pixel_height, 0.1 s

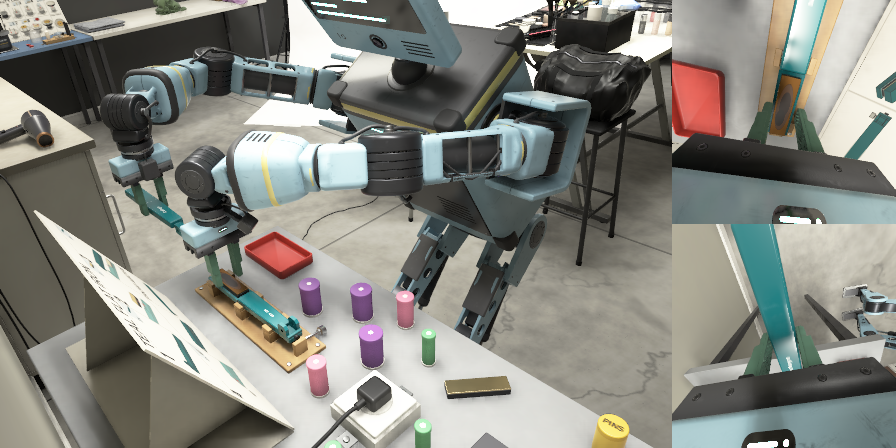R -434 536 1005, 0 100 0, 75 0 67, 33. L -249 582 803, 0 100 0, -75 0 -67, 32. Base. Camera 644, -4 52 85, 100 8 0

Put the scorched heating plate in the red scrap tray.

R153204108500500500468 L227277052500500500500 B500500500
